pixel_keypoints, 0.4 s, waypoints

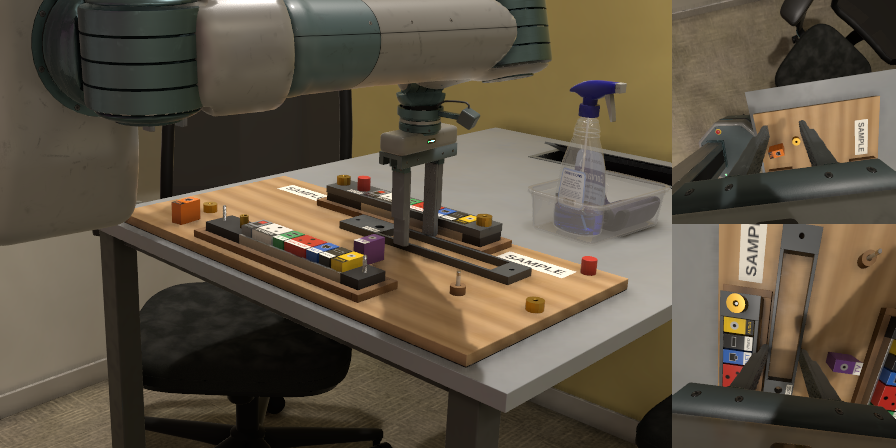R 126 13 1462, -1 95 32, -72 21 -66, 57. L -300 -179 1627, -2 95 31, 72 -20 67, 56. Camera 497, 2 -95 -30

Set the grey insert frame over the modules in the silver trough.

R577399498587504495559516499 L327243500347342500311350500
